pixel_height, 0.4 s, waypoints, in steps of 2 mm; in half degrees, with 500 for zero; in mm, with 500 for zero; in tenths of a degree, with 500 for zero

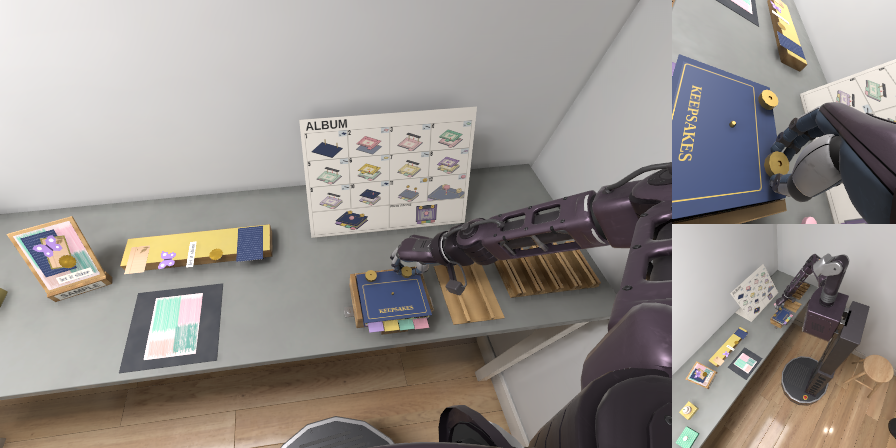R 153 648 343, 0 100 1, -88 0 48, 15, tips 6 25 104, 20 52 105, 6 53 105, -8 33 51, -18 33 46. Base. Camera 1576, 0 81 59, 100 0 0

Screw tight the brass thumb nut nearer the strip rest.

R405271464500536500485t514520493i498494498m499492497r500500498l500501498 B500500500
